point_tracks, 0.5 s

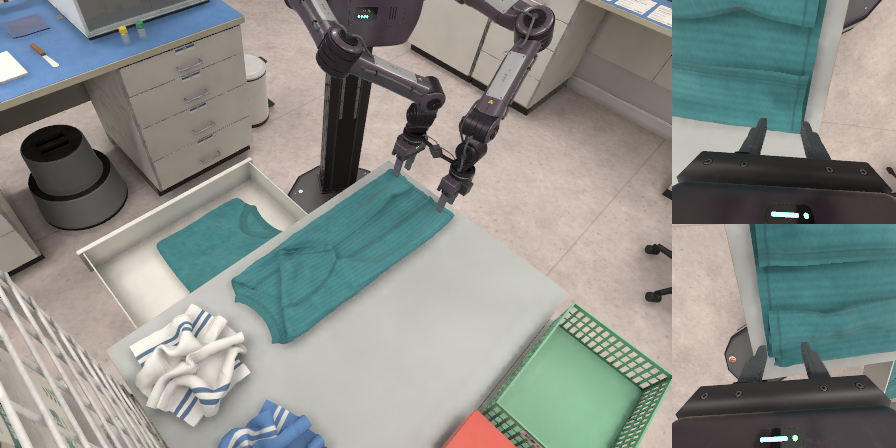R 214 -176 1385, -14 66 74, -72 45 -53, 49. L 334 -61 1308, -15 66 74, 71 -45 54, 48. Base. Camera 1816, 7 -61 -79
0: (411.5, 138.6, 1.296)
1: (408.0, 164.4, 1.403)
2: (394.4, 172.5, 1.366)
10: (458.5, 173.8, 1.219)
11: (450.7, 198.3, 1.326)
12: (437.8, 207.7, 1.289)
base: (0.000, 0.000, 0.000)

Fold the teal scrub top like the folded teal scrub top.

0: (411.2, 143.7, 1.317)
1: (408.5, 168.5, 1.426)
2: (393.8, 177.4, 1.386)
10: (459.1, 177.4, 1.244)
11: (452.2, 200.8, 1.353)
12: (438.1, 211.2, 1.312)
